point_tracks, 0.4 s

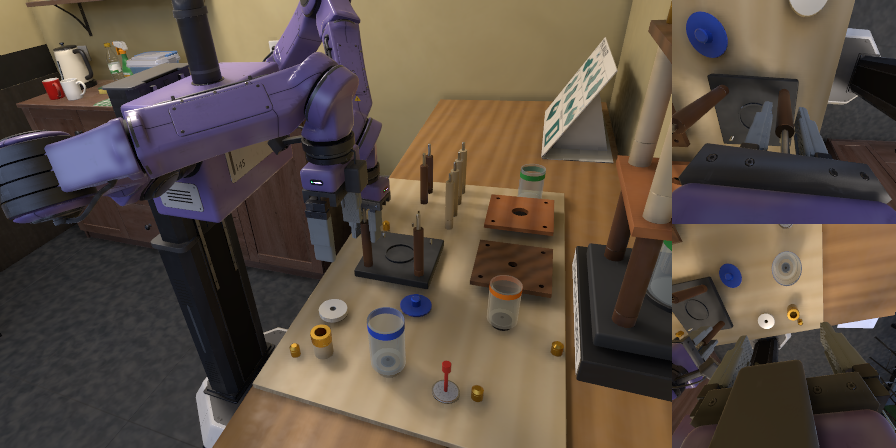R 5 12 667, 11 84 53, -39 53 -76, 94. L 62 17 925, 10 84 53, -86 -19 47, 32. Base. Camera 627, -10 -84 -53
0: (329.4, 156.9, 0.603)
1: (352.2, 211.8, 0.710)
2: (322.8, 253.4, 0.624)
10: (361.2, 179.1, 0.861)
11: (354.1, 228.8, 0.937)
12: (376.7, 233.8, 0.913)
base: (0.000, 0.000, 0.000)

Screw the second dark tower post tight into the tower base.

0: (329.1, 157.0, 0.603)
1: (352.0, 211.9, 0.710)
2: (322.6, 253.5, 0.624)
10: (361.0, 179.7, 0.861)
11: (361.0, 230.6, 0.930)
12: (369.1, 233.1, 0.919)
